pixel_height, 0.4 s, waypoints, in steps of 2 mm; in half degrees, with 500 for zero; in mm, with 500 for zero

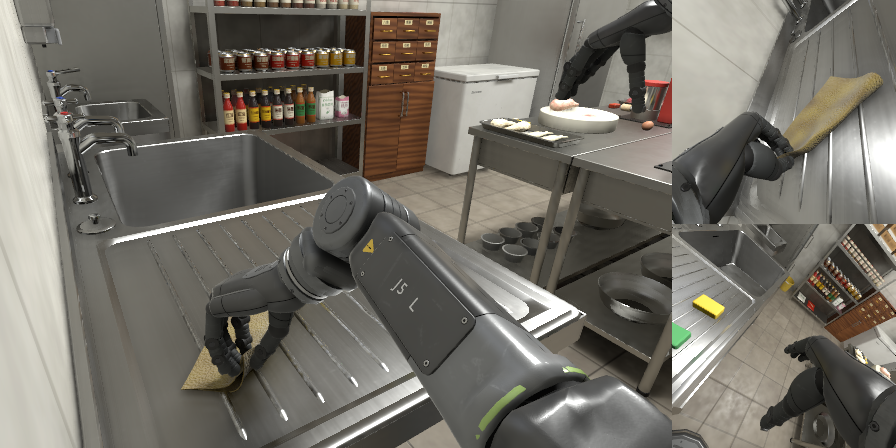R 406 114 689, 0 100 0, -53 0 85, 96, tips 15 -12 123, 21 106 124, 4 106 125, -13 107 122, -28 104 102. L -90 349 377, -15 99 -7, 91 11 -41, 1, tips 15 -37 124, 21 -53 126, 4 -54 125, -13 -48 121, -27 -50 109. Camera 1281, 1 44 90, 100 -2 0

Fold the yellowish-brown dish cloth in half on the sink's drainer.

R598097584500500500500 L262369459515486497499t500498500i500500499m500500500r500500500l500500500
